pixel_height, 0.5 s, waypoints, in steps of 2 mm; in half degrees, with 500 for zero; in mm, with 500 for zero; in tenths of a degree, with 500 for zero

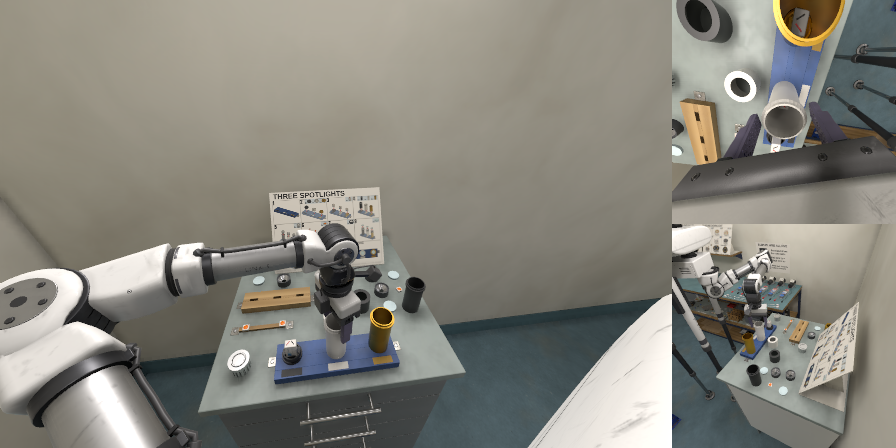R 0 464 328, 0 100 0, 51 0 -86, 68. Base. Camera 1485, 0 51 86, 100 0 0

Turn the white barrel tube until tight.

R335322510500489500460 B500500500
